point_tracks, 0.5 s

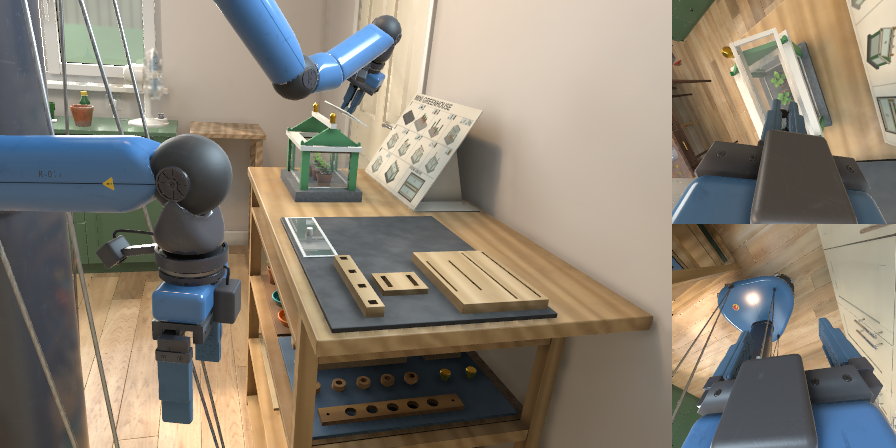R -152 165 552, -8 94 33, -5 33 -94, 94. L 34 -315 1388, -39 68 62, 81 57 -12, 12. Base. Camera 393, 8 -94 -33
0: (191.7, 274.9, 0.512)
1: (208.3, 347.2, 0.606)
2: (175.0, 412.4, 0.498)
10: (366.8, 67.4, 1.314)
11: (352.5, 109.3, 1.387)
12: (342.9, 102.9, 1.390)
base: (0.000, 0.000, 0.000)

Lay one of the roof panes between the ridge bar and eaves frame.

0: (191.6, 275.2, 0.512)
1: (208.3, 347.5, 0.605)
2: (174.9, 412.8, 0.498)
10: (361.1, 78.2, 1.338)
11: (344.4, 117.3, 1.410)
12: (338.5, 113.1, 1.412)
